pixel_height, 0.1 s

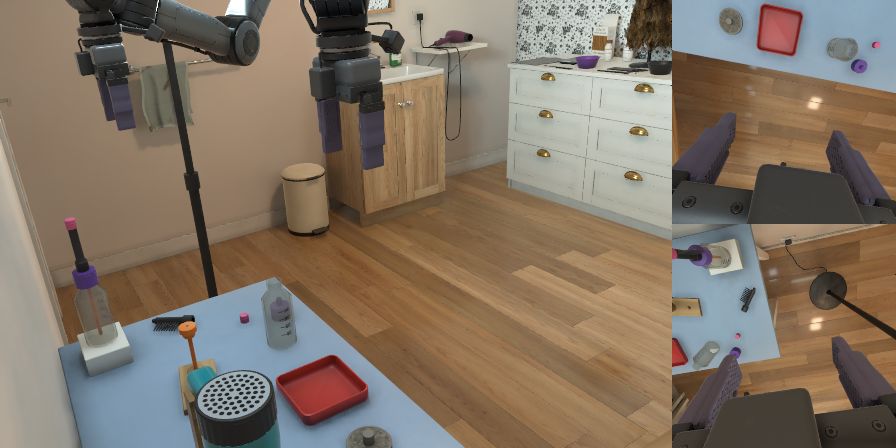R -391 190 1002, 0 100 0, -50 0 86, 94. L 4 214 765, 0 100 0, -50 0 86, 94. Base. Camera 555, -3 39 92, 100 8 0

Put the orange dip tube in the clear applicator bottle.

hold
